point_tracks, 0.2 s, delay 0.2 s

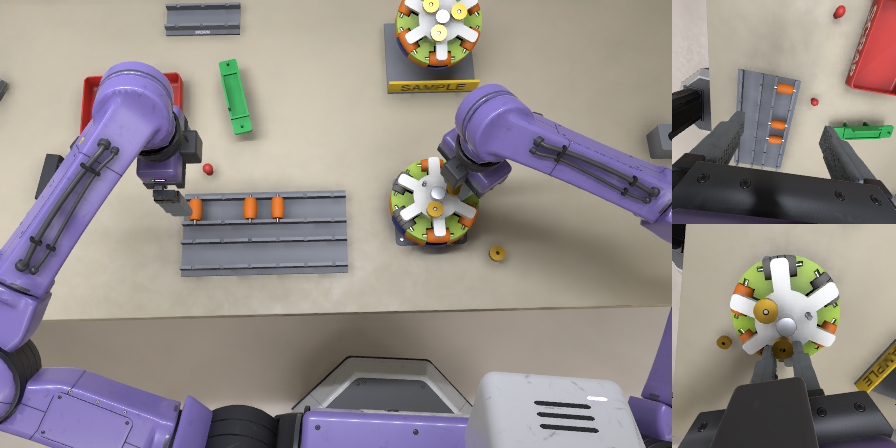R 194 -64 921, 0 29 96, -59 -78 23, 24. L -219 -69 843, 0 28 96, -3 -96 28, 94. Base. Camera 963, 0 -29 -96
0: (476.7, 151.2, 0.806)
1: (468.2, 192.9, 0.916)
2: (450.5, 171.7, 0.926)
10: (157.0, 139.0, 0.728)
11: (183.1, 137.7, 0.859)
12: (179.4, 212.5, 0.826)
base: (0.000, 0.000, 0.000)

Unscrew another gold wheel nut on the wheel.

0: (474.7, 149.5, 0.807)
1: (473.7, 190.0, 0.917)
2: (441.2, 171.7, 0.926)
10: (156.9, 139.2, 0.727)
11: (183.1, 137.9, 0.859)
12: (179.4, 212.7, 0.826)
